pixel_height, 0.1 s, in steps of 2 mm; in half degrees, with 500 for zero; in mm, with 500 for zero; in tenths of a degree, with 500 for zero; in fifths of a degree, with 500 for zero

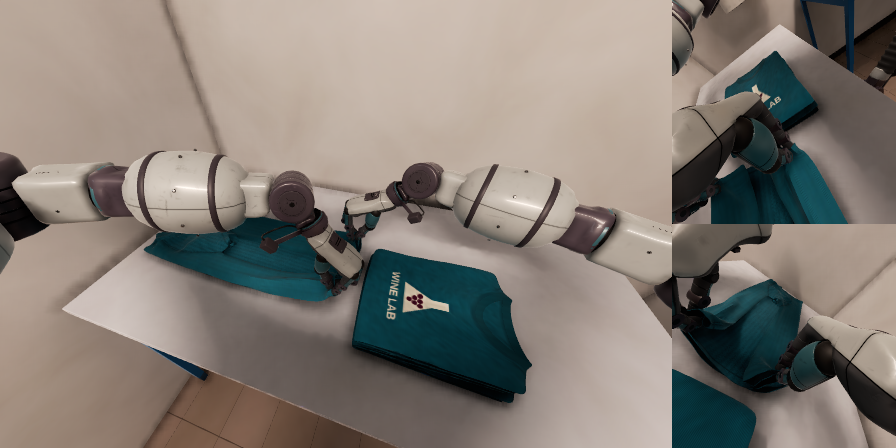R 58 483 473, -14 99 4, -94 -14 29, 0, tips 22 51 153, 30 65 155, 6 62 154. L -2 483 298, -10 99 3, -95 -11 30, 0, tips 22 -44 153, 30 -61 154, 8 -60 153. Base. Head 9 43. Camera 560, 0 68 73, 100 0 0

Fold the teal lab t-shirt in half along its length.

R355237031500500498500t504535484i498475488m501490494 L336289031499500498500t504467486i498523489m500510494 B500500500 E500500
